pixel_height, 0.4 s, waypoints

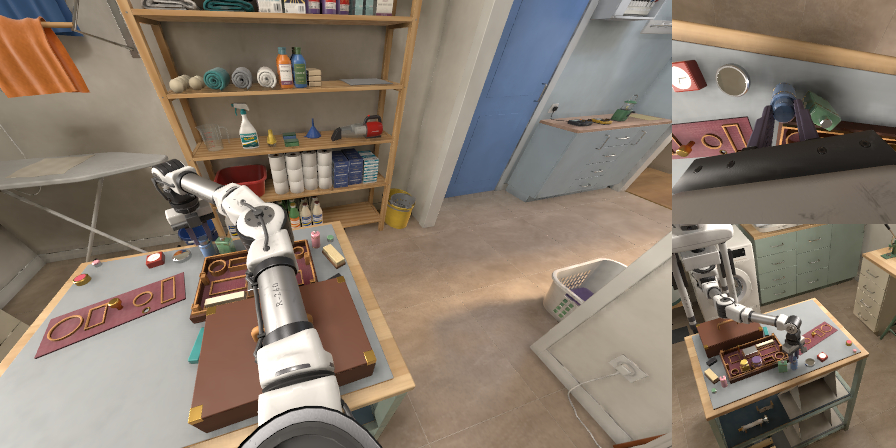R -427 485 532, -1 100 0, 81 1 59, 28. Base. Camera 569, 0 62 78, 100 0 0

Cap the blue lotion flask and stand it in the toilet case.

R194222161500500499489 B500500500
